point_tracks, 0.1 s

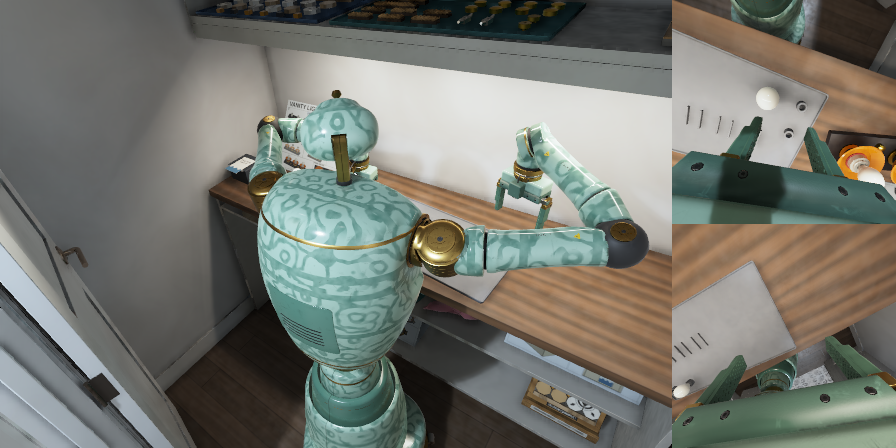R 474 -23 1042, 10 78 61, 56 47 -69, 110. L 84 -91 1355, 9 77 63, -83 -30 48, 59. Base. Camera 1772, -10 -77 -63
0: (526.4, 174.5, 0.968)
1: (496.5, 203.2, 1.087)
2: (540.0, 225.9, 0.997)
10: (357.9, 165.4, 1.279)
11: (350.0, 192.9, 1.374)
12: (370.0, 199.1, 1.336)
base: (0.000, 0.000, 0.000)

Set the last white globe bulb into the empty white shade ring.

10: (363.9, 176.3, 1.276)
11: (354.8, 204.0, 1.367)
12: (376.4, 208.8, 1.336)
